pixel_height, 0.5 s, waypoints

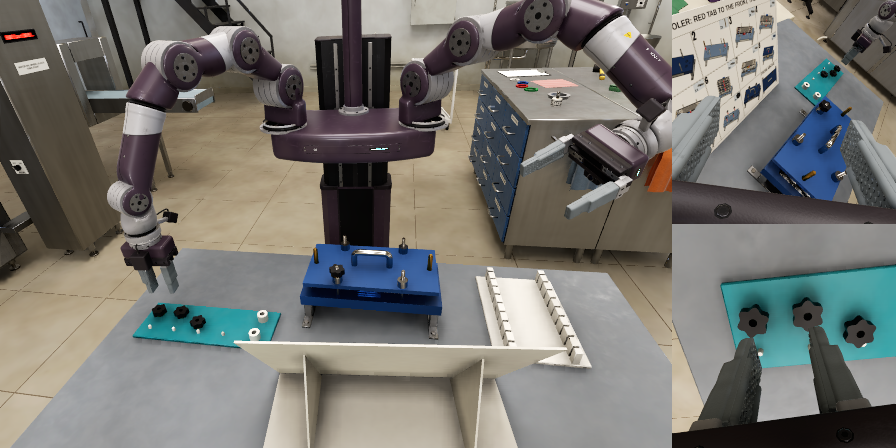R -420 552 662, 1 100 -1, 100 -1 -7, 39. L 327 278 542, -89 40 -21, -34 -29 90, 94. Base. Camera 651, -2 52 85, 100 4 0

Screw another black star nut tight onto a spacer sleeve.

R153297059500490501500 L549186373500500500500 B500500500
